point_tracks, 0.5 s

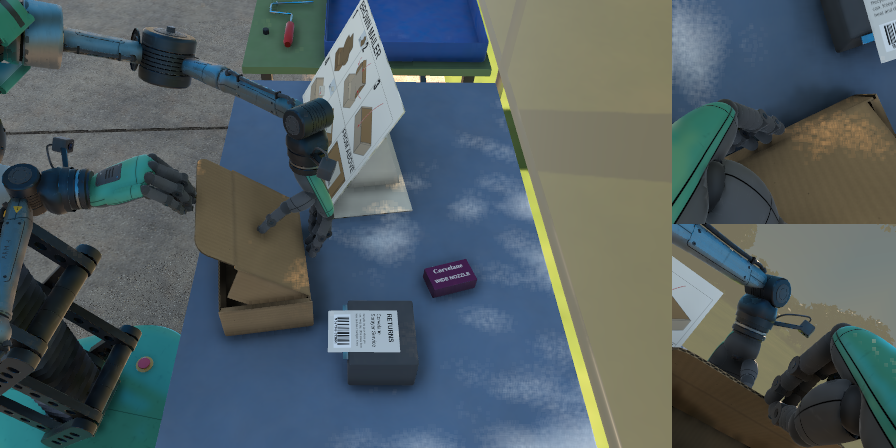R -238 -45 888, 71 37 60, 69 -55 -47, 0, tips 14 42 124, 22 51 126, 5 52 125, -12 51 122, -27 53 109. L -82 25 982, -62 73 30, -72 -37 -59, 96, tips 15 7 124, 21 -104 125, 4 -105 125, -13 -105 122, -28 -103 103. Base. Camera 876, 0 -65 -76
0: (113.1, 161.5, 0.815)
1: (181.3, 198.2, 0.892)
2: (188.4, 191.0, 0.883)
3: (0.014, 0.042, 0.124)
4: (0.022, 0.051, 0.126)
5: (0.005, 0.052, 0.125)
6: (-0.012, 0.051, 0.122)
7: (-0.027, 0.053, 0.109)
10: (330.0, 186.0, 0.946)
11: (261.4, 225.1, 0.948)
12: (312.6, 248.7, 1.016)
13: (0.015, 0.007, 0.124)
14: (0.021, -0.104, 0.125)
15: (0.004, -0.105, 0.125)
16: (-0.013, -0.105, 0.122)
17: (-0.028, -0.103, 0.103)
base: (0.000, 0.000, 0.000)

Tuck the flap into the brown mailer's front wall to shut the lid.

0: (112.4, 179.5, 0.842)
1: (185.7, 206.7, 0.909)
2: (190.9, 198.9, 0.898)
3: (0.015, 0.045, 0.123)
4: (0.021, 0.048, 0.125)
5: (0.005, 0.051, 0.124)
6: (-0.012, 0.052, 0.122)
7: (-0.027, 0.054, 0.109)
10: (328.3, 186.1, 0.945)
11: (260.7, 226.5, 0.949)
12: (312.3, 249.0, 1.015)
13: (0.014, 0.006, 0.124)
15: (0.004, -0.104, 0.125)
17: (-0.028, -0.103, 0.102)
